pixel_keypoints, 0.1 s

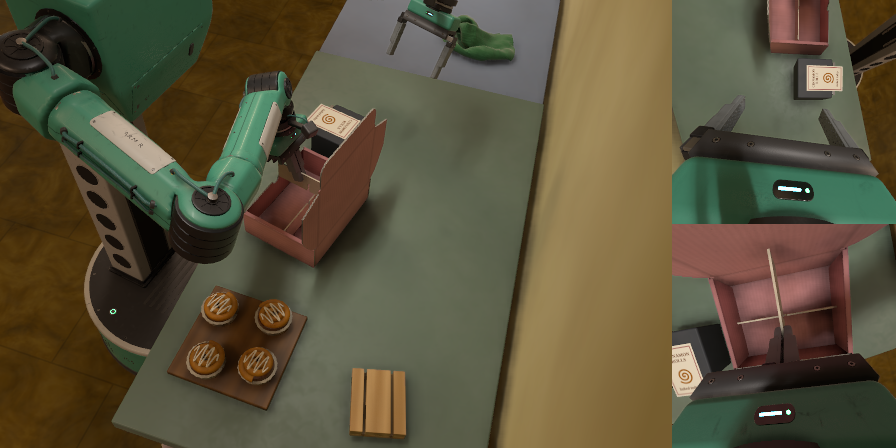R -79 -107 1326, 24 72 65, -52 67 -53, 2. L 172 -363 1373, -36 82 44, -77 -53 36, 110. Base. Camera 1113, 4 -61 -79

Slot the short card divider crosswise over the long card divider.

R446363506464426504461433507 L599178500 B500500500
